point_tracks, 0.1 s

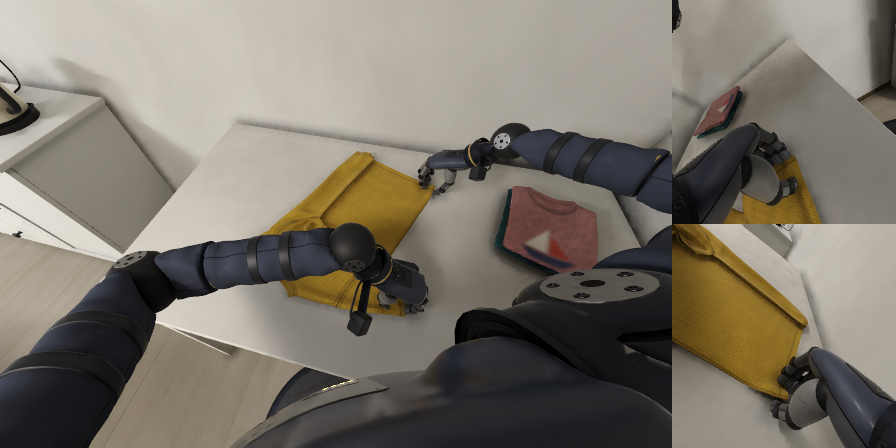R 270 -103 711, 0 57 82, -78 -51 36, 25, tips 15 27 124, 21 67 125, 4 67 125, -12 68 122, -28 69 109. L 126 168 516, 0 58 81, -99 -8 6, 26, tips 15 -26 125, 20 -68 125, 4 -67 125, -12 -68 122, -28 -70 109. Base. Head -22 54. Camera 534, 0 -58 -81
0: (445.9, 152.5, 0.613)
1: (438.0, 190.2, 0.703)
2: (423.4, 182.9, 0.719)
3: (0.015, 0.027, 0.124)
4: (0.021, 0.067, 0.125)
5: (0.004, 0.067, 0.125)
6: (-0.012, 0.068, 0.122)
7: (-0.028, 0.069, 0.109)
10: (410.4, 282.3, 0.419)
11: (385.0, 303.9, 0.518)
12: (407.7, 306.2, 0.515)
13: (0.015, -0.026, 0.125)
14: (0.020, -0.068, 0.125)
15: (0.004, -0.067, 0.125)
16: (-0.012, -0.068, 0.122)
17: (-0.028, -0.070, 0.109)
base: (0.000, 0.000, 0.000)
head: (-0.381, 0.950)

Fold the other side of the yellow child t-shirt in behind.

0: (445.3, 154.2, 0.617)
1: (437.8, 191.8, 0.707)
2: (422.7, 184.3, 0.723)
3: (0.015, 0.026, 0.124)
4: (0.021, 0.069, 0.126)
5: (0.003, 0.069, 0.126)
7: (-0.028, 0.070, 0.109)
10: (410.2, 282.0, 0.421)
11: (384.6, 303.6, 0.520)
12: (407.4, 306.0, 0.517)
14: (0.021, -0.068, 0.126)
15: (0.005, -0.068, 0.126)
head: (-0.378, 0.950)
